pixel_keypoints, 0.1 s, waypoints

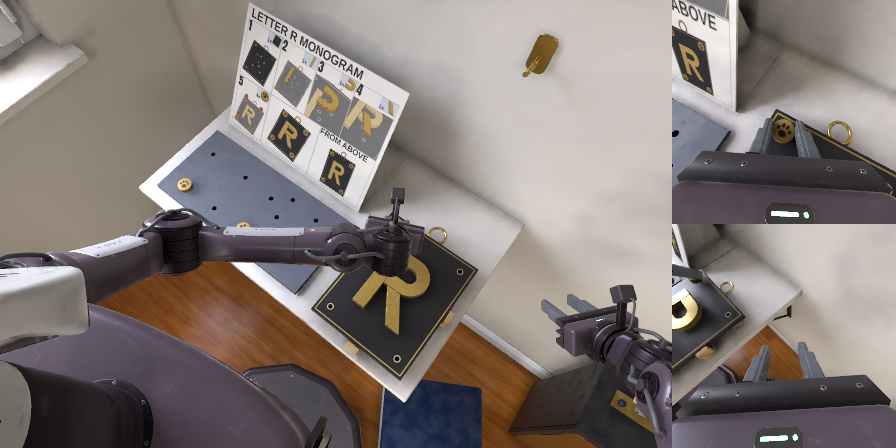R 409 147 811, -12 -26 96, 98 -19 7, 40. L 129 -1 951, 18 -23 96, 97 21 -13, 32. Base. Camera 906, -2 -44 -90

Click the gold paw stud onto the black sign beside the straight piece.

R768667502706623502737613502 L554523516562504517553500513 B500500500
